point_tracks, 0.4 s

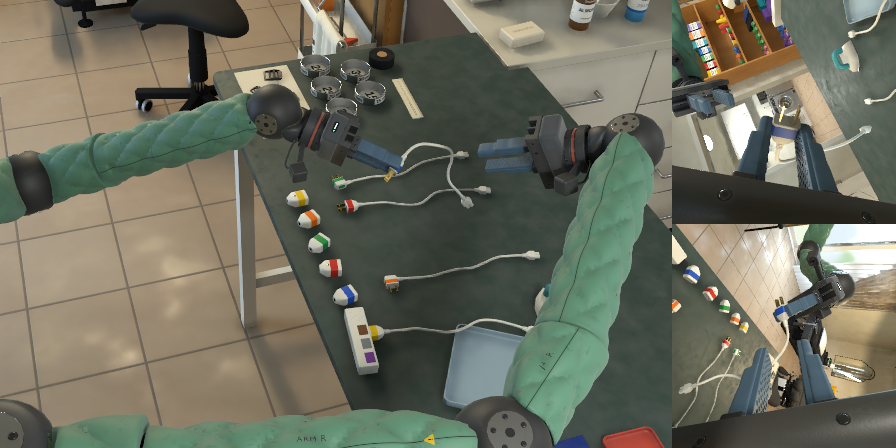R 234 -100 1358, -86 5 51, -43 -61 -67, 26. L 90 -97 1443, 92 40 3, -11 19 98, 23. Camera 1210, 5 -72 -69
0: (567.9, 149.7, 1.298)
1: (494.1, 166.8, 1.374)
2: (484.6, 146.9, 1.343)
10: (322.8, 133.0, 1.440)
11: (388.7, 166.4, 1.464)
12: (393.4, 159.6, 1.422)

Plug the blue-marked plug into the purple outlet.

0: (552.2, 150.9, 1.308)
1: (479.9, 167.7, 1.385)
2: (470.1, 148.1, 1.354)
10: (321.9, 151.7, 1.461)
11: (393.0, 170.7, 1.446)
12: (392.5, 165.0, 1.428)
